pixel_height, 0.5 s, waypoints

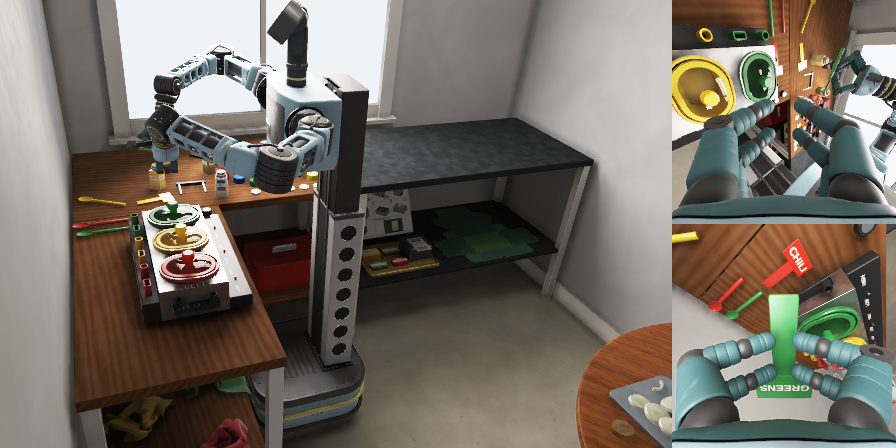R -527 764 1745, -11 90 -41, 97 0 -25, 13, tips 19 -15 108, 19 15 108, -19 15 108, -19 -15 109. L -425 663 1469, -20 73 65, -22 -68 70, 20, tips 19 18 131, 19 -18 131, -19 -18 131, -19 18 131. Base. Camera 1013, 3 49 87, 100 -6 0

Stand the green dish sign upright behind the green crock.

R160167258469445501487t500502499i500496498m500497498r500503499 L163159342504493502499t500500500i500500501m500500500r500500500 B500500500
